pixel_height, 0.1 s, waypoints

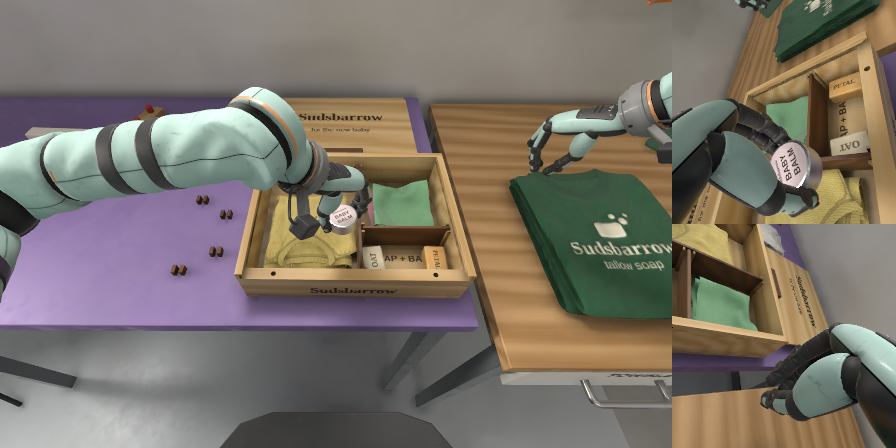R 323 334 354, 0 100 0, -71 0 70, 4, tips 13 31 105, 18 48 106, 3 48 105. L 11 361 276, -1 100 0, -81 -1 -58, 38, tips 12 -11 105, 18 -62 105, 3 -62 105. Base. Head 0 45. Camera 515, 0 81 59, 100 0 0

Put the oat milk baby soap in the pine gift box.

R543165181500500500499t500499500i500500500m500500500 L378219149501501499486t502482497i500511497m500506498 B501500500 E505499
